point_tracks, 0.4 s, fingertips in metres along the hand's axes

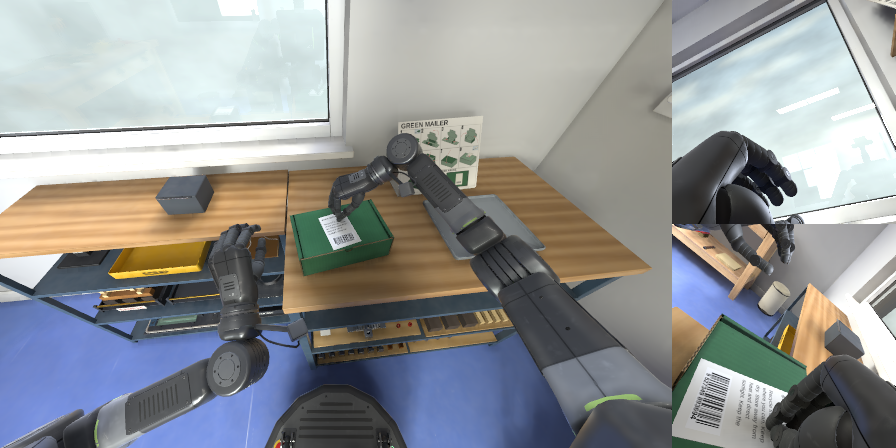R 14 -22 605, -21 68 71, -97 -6 -23, 0, tips 15 46 122, 22 52 126, 4 48 124, -13 51 122, -27 53 110. L -162 27 460, 3 -52 86, 32 82 48, 16, tips 15 -32 125, 22 -63 125, 4 -63 125, -12 -63 121, -27 -65 109. Base. Head 0 42. Camera 520, 0 -68 -73
0: (351.9, 178.3, 0.520)
1: (343.7, 214.9, 0.607)
2: (336.6, 214.4, 0.603)
3 thumb: (0.015, 0.046, 0.122)
4 index: (0.022, 0.052, 0.126)
5 middle: (0.004, 0.048, 0.124)
6 ring: (-0.013, 0.051, 0.122)
7 little: (-0.027, 0.053, 0.110)
10: (231.5, 278.7, 0.357)
11: (260.5, 242.9, 0.469)
12: (251.9, 229.0, 0.451)
13 thumb: (0.015, -0.032, 0.125)
14 index: (0.022, -0.063, 0.125)
15 middle: (0.004, -0.063, 0.125)
16 ring: (-0.012, -0.063, 0.121)
17 little: (-0.027, -0.065, 0.109)
base: (0.000, 0.000, 0.000)
head: (0.002, 0.727)

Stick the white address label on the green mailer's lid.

0: (338.1, 179.4, 0.506)
1: (332.0, 216.8, 0.593)
2: (324.6, 216.3, 0.588)
3 thumb: (0.017, 0.057, 0.118)
4 index: (0.021, 0.042, 0.122)
5 middle: (0.004, 0.046, 0.123)
6 ring: (-0.013, 0.051, 0.121)
10: (232.0, 278.4, 0.358)
11: (260.8, 242.6, 0.469)
12: (252.3, 228.9, 0.452)
14 index: (0.022, -0.062, 0.125)
16 ring: (-0.012, -0.062, 0.121)
17 little: (-0.027, -0.064, 0.109)
